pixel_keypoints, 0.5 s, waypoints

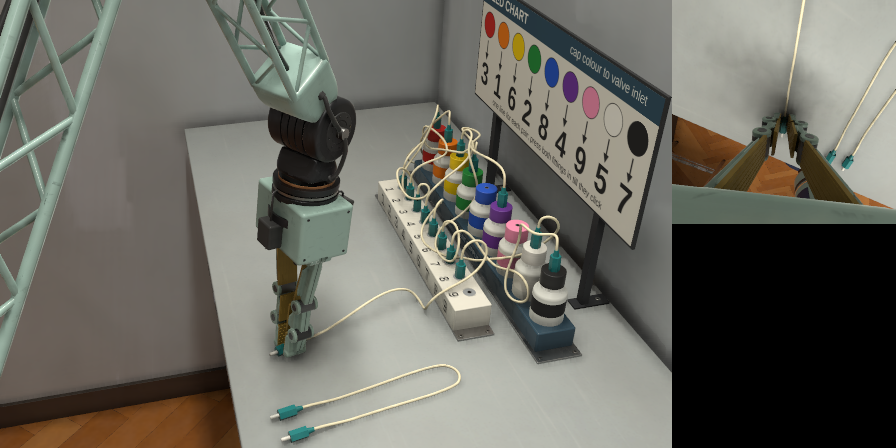R -67 166 1145, -11 88 47, 56 45 -70, 14. Base. Camera 1630, -1 -84 -54

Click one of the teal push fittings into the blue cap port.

R458499469465593479472604486 B500500500
